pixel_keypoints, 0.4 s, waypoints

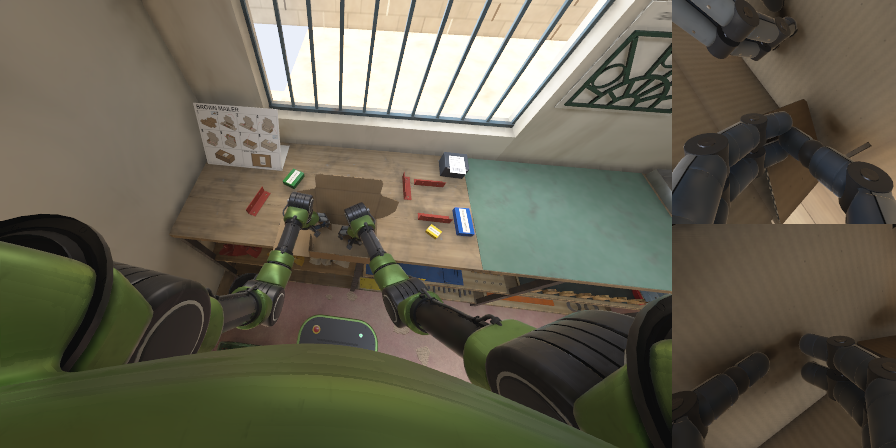R 48 65 1011, -37 26 89, -81 -56 -17, 21, tips 0 -19 144, 12 19 147, -12 19 146. L -50 1 988, 54 12 83, -70 62 36, 0, tips 0 5 144, 12 -3 146, -12 -3 146. Base. Camera 949, 0 -47 -88

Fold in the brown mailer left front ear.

R522514513516530515504516509t500469504i500500500m500500500 L469487470486496473489492473t500499499i500502499m500500500 B500500500
